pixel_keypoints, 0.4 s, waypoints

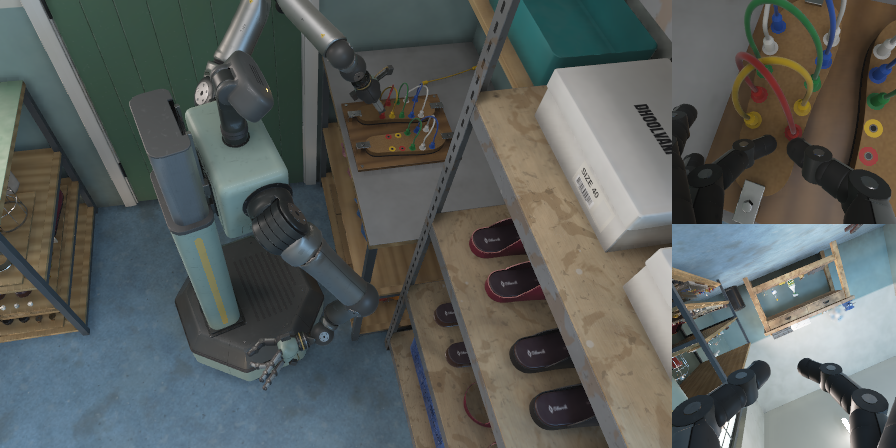R -264 430 1706, -94 30 -16, 31 61 -73, 22, tips 0 -21 145, 23 103 129, 0 19 147, -23 103 129. L 137 -382 1700, 39 24 89, 40 83 -39, 8, tips 0 12 142, 23 -78 145, 0 -14 146, -23 -77 145. Base. Camera 2089, 4 -54 -84

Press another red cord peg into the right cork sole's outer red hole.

R453679500416690500419706500t500500500i500500500m500500500r500500500 L530249475539297471535285477t500507503i500480487m500496501r500477486 B500500500
